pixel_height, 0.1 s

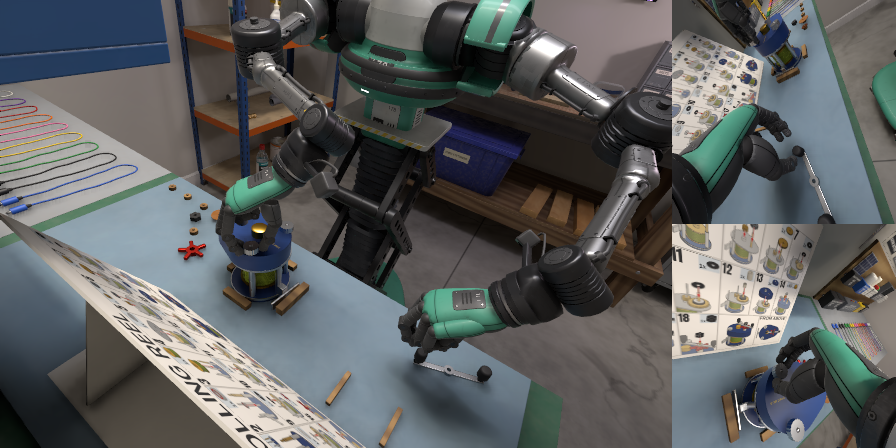R -93 377 417, -3 100 0, -98 -3 -20, 22, tips 14 27 124, 24 64 124, 6 63 124, -10 41 57, -22 41 52. L 201 442 310, -3 100 1, 97 3 -24, 31, tips 15 -24 124, 24 -70 126, 6 -70 125, -10 -40 66, -22 -39 59. Base. Camera 525, 8 60 79, 99 -12 0

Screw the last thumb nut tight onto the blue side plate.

R250244148500492500502t500498500i500500500m500500500r500501500l500500500 L428339083500500500501t500500500i500500500m500500500r500500500l500500500 B500500500
